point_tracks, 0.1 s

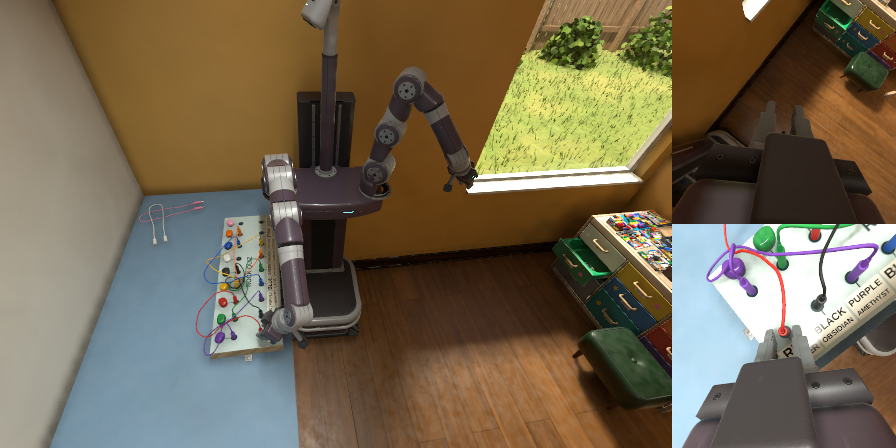R -225 335 1030, -56 43 70, 35 -64 68, 25. L 504 -159 1275, 47 32 82, 59 58 -56, 25. Base. Camera 1043, 5 -71 -70
0: (280.1, 321.6, 0.946)
1: (259.4, 336.4, 1.015)
2: (266.6, 324.1, 1.045)
10: (460.3, 167.9, 1.176)
11: (469.9, 185.0, 1.262)
12: (460.6, 179.1, 1.288)
base: (0.000, 0.000, 0.000)

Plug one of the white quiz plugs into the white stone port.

0: (283.4, 312.7, 0.920)
1: (261.7, 331.5, 0.983)
2: (268.6, 319.3, 1.016)
10: (460.3, 167.9, 1.177)
11: (469.9, 185.1, 1.263)
12: (460.6, 179.1, 1.288)
